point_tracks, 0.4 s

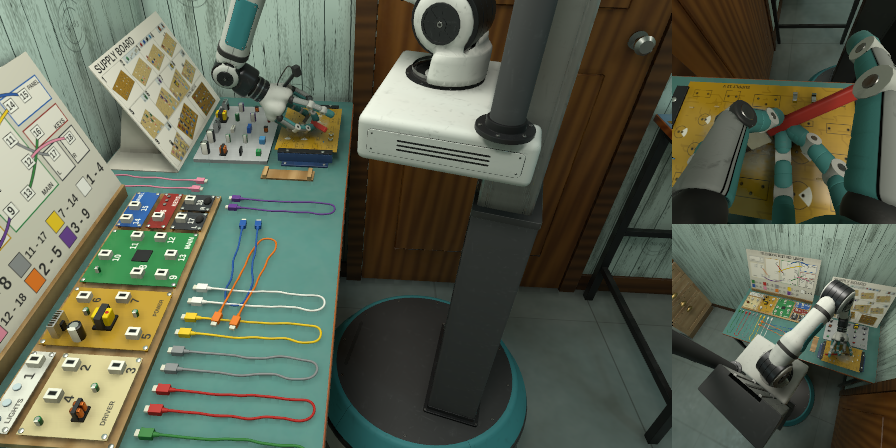R -64 -268 1324, 79 42 45, -47 88 0, 8, tips 0 -14 145, 89 -29 145, 5 10 145, -8 9 145, -89 -29 145. Base. Camera 1461, 1 -78 -62
0: (272.7, 97.7, 1.270)
1: (313.3, 117.3, 1.324)
2: (308.2, 126.7, 1.324)
3: (0.000, -0.014, 0.145)
4: (0.089, -0.029, 0.145)
5: (0.005, 0.010, 0.145)
6: (-0.008, 0.009, 0.145)
7: (-0.089, -0.029, 0.145)
base: (0.000, 0.000, 0.000)

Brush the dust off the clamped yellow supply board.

0: (271.7, 99.9, 1.260)
1: (313.2, 118.5, 1.314)
2: (307.0, 130.1, 1.314)
3: (-0.002, 0.016, 0.121)
5: (0.003, -0.018, 0.126)
6: (0.004, -0.011, 0.130)
7: (-0.090, -0.029, 0.145)
